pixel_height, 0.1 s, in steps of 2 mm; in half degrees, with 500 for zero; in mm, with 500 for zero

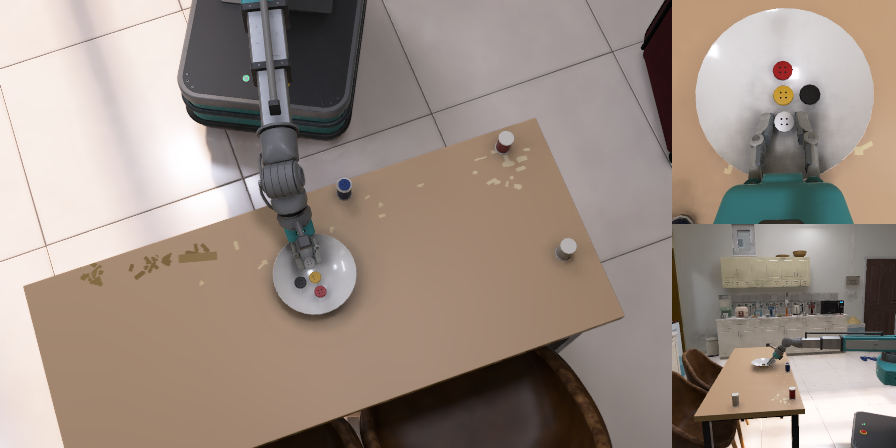R -65 1886 534, 24 74 -63, -93 0 -36, 24. Camera 2656, 0 95 31, 100 1 0

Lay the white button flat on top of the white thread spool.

R308257396500500500495
